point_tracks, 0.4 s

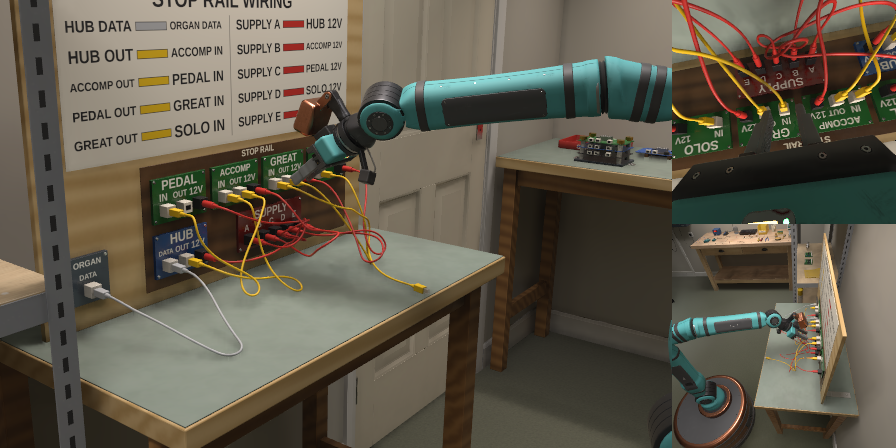R -63 -94 1517, -66 48 57, -54 22 -81, 32. Base. Camera 1374, 1 -96 -27
0: (344.0, 141.4, 1.449)
1: (310.2, 172.6, 1.538)
2: (295.1, 177.3, 1.496)
base: (0.000, 0.000, 0.000)

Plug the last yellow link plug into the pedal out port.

0: (375.5, 135.4, 1.443)
1: (328.9, 170.2, 1.505)
2: (323.0, 175.5, 1.456)
